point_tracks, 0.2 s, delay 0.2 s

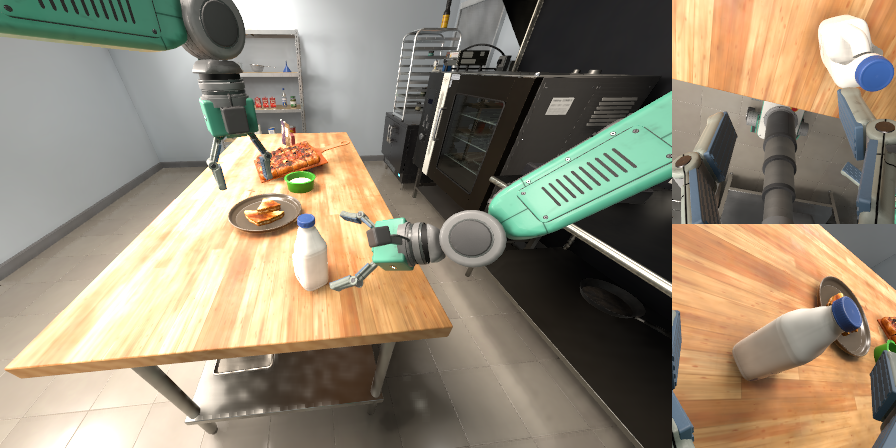R 3 47 421, -83 12 54, 14 -90 41, 116. L -172 -87 426, 0 82 57, 84 -31 45, 72. Base. Camera 485, 0 -82 -58
0: (400.1, 243.7, 0.356)
1: (331.7, 284.8, 0.393)
2: (341.3, 215.8, 0.448)
10: (227.0, 106.7, 0.357)
11: (267.9, 172.2, 0.446)
12: (218.5, 182.9, 0.405)
base: (0.000, 0.000, 0.000)

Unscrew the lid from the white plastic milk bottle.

0: (388.3, 271.1, 0.377)
1: (316.4, 289.5, 0.418)
2: (345.5, 230.8, 0.478)
10: (252.6, 115.4, 0.372)
11: (289.1, 179.2, 0.452)
12: (241.1, 185.2, 0.430)
